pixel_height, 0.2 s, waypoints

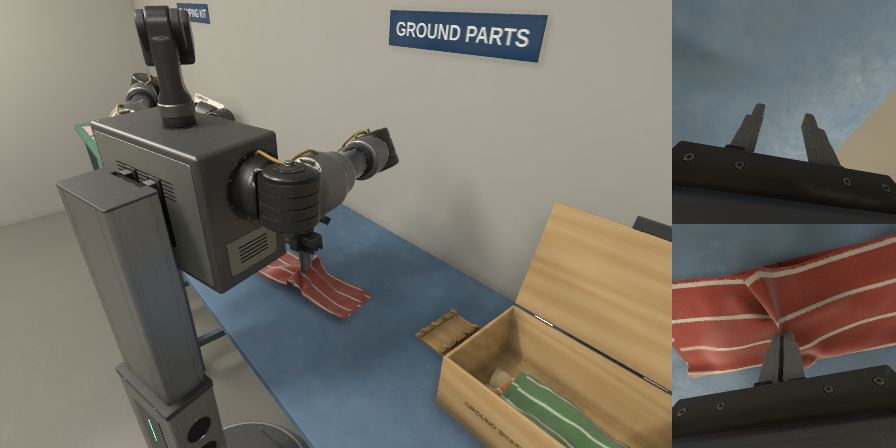R -105 734 1033, 0 100 0, 79 -1 -62, 2. L -375 642 1288, 1 100 1, -62 1 -79, 46. Base. Camera 803, -1 49 87, 100 1 0

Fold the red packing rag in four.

R304255102500500500498 L231202160 B500500500
